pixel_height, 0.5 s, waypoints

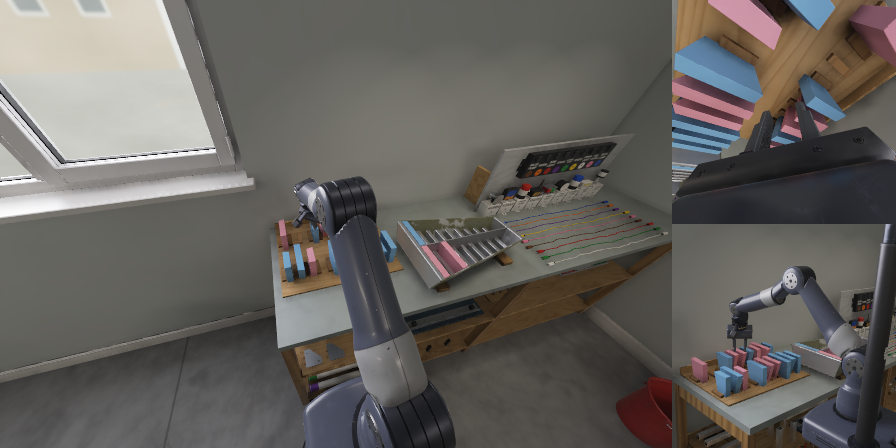R -63 603 677, 13 95 28, -92 1 39, 35. Base. Camera 760, 0 65 76, 100 0 0

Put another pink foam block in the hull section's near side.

R286223152509429499500 B500500500
